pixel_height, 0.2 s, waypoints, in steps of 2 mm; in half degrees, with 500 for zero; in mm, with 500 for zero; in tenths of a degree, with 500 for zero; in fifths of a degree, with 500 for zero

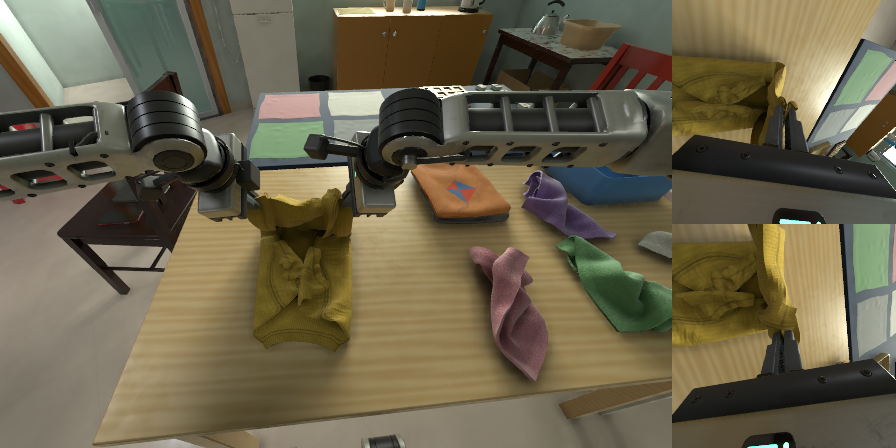R 24 308 362, -25 85 47, -8 -50 86, 4. L -147 307 357, 9 86 51, -8 -50 86, 5. Base. Head -6 46. Camera 1235, 0 72 70, 100 0 0

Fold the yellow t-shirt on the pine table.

R349212458501500500496 L250213458501500500495 B500500500
